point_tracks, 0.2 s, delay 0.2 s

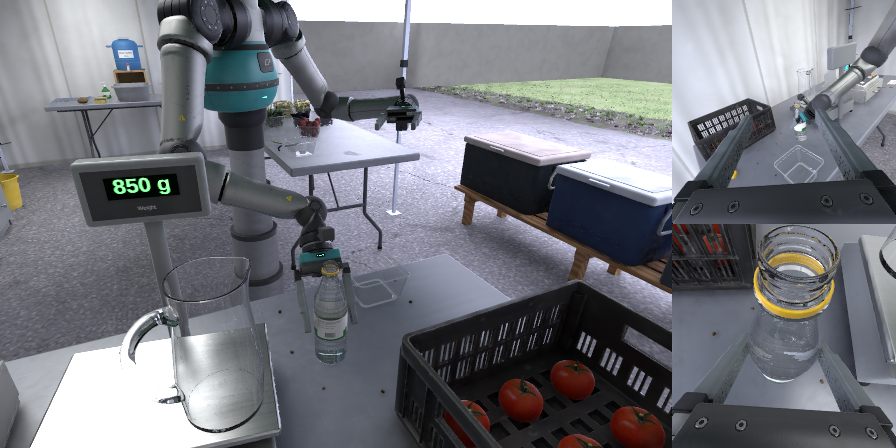R -10 187 752, 19 93 -32, -97 12 -23, 80. L 152 -250 1003, -28 47 -83, -95 -6 29, 80. Camera 580, 0 -90 -43
0: (318.9, 260.7, 0.790)
1: (354.9, 316.4, 0.763)
2: (304.3, 325.5, 0.740)
10: (401.2, 113.5, 1.103)
11: (375.2, 125.1, 1.018)
12: (414.4, 124.4, 0.988)

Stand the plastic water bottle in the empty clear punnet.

0: (317.4, 271.3, 0.818)
1: (355.7, 320.2, 0.760)
2: (304.9, 329.7, 0.737)
10: (401.3, 113.5, 1.103)
11: (375.2, 125.2, 1.018)
12: (414.4, 124.5, 0.988)
